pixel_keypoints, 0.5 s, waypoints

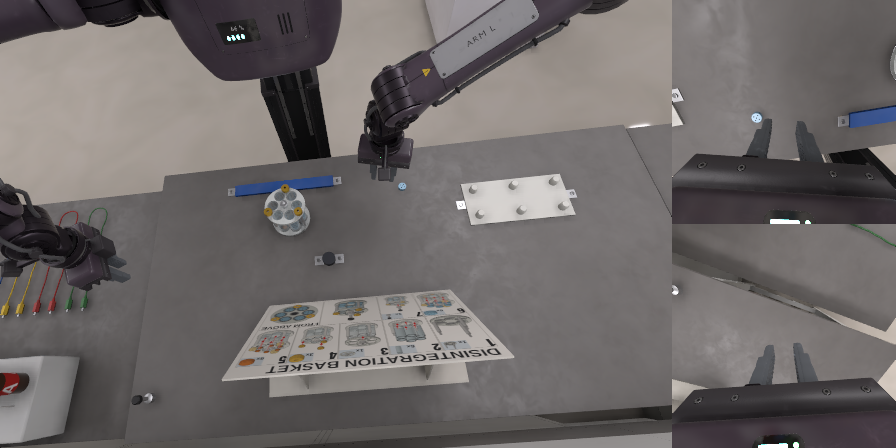R -445 95 692, 8 39 92, -48 -79 38, 25. L 112 -117 802, 8 39 92, -98 -15 15, 31. Base. Camera 790, -9 -39 -92

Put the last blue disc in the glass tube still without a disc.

R239540499 L574382550559419546577431540 B500500500
